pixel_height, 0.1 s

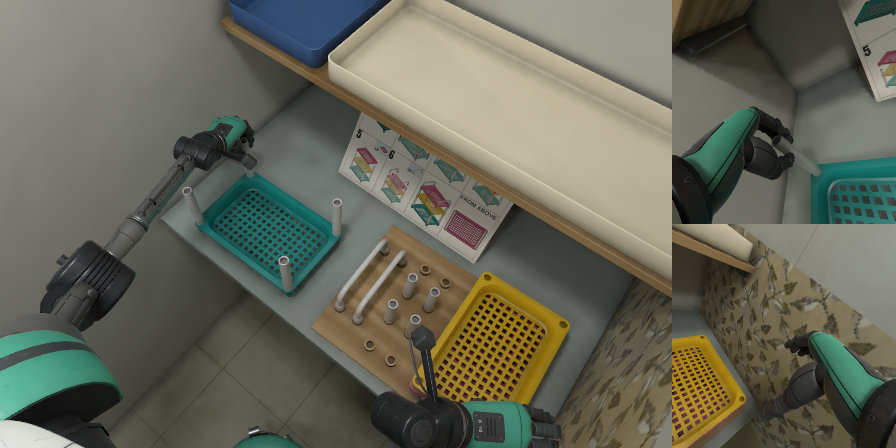R 241 771 118, 34 94 10, 94 -33 -11, 96, tips 15 -12 123, 21 106 124, 4 106 125, -13 107 122, -28 104 102. L -219 945 753, 7 96 25, -28 26 -92, 12, tips 15 -33 123, 24 -60 126, 6 -60 126, -10 -43 56, -22 -42 51. Camera 1094, 0 87 50, 100 0 0

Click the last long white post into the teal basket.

R508420323500500500500t500500500i500500500m500500500r500500500 L244148147499500501488t502479492i497514495m500513494r500500500l500500500
